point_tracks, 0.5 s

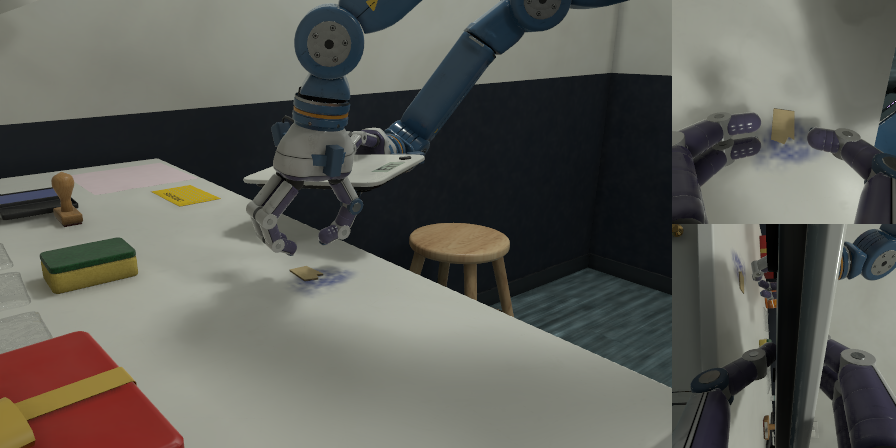R 5 -80 865, -49 25 -83, 0 -96 -29, 8, tips 0 -13 145, 12 13 146, -12 11 146. L -37 27 697, -13 91 39, 82 -12 56, 38, tips 0 28 129, 12 -27 131, -12 -27 131. Camera 269, -1 -95 -30
0: (374.6, 155.3, 0.965)
1: (338.7, 177.6, 0.869)
2: (338.6, 158.9, 0.861)
3: (0.000, -0.013, 0.145)
4: (0.012, 0.013, 0.146)
5: (-0.012, 0.011, 0.146)
10: (315.5, 147.1, 0.651)
11: (324.1, 242.3, 0.713)
12: (281.8, 249.2, 0.681)
13: (0.000, 0.028, 0.129)
14: (0.012, -0.027, 0.131)
15: (-0.012, -0.027, 0.131)

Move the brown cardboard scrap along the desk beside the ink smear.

0: (374.4, 155.0, 0.965)
1: (338.4, 174.5, 0.868)
2: (338.4, 161.0, 0.862)
3: (0.000, 0.013, 0.131)
4: (0.012, -0.011, 0.134)
5: (-0.012, -0.011, 0.136)
10: (313.9, 177.8, 0.659)
11: (323.2, 268.9, 0.722)
12: (280.4, 276.5, 0.691)
13: (0.000, 0.029, 0.129)
14: (0.012, -0.028, 0.130)
15: (-0.012, -0.026, 0.130)
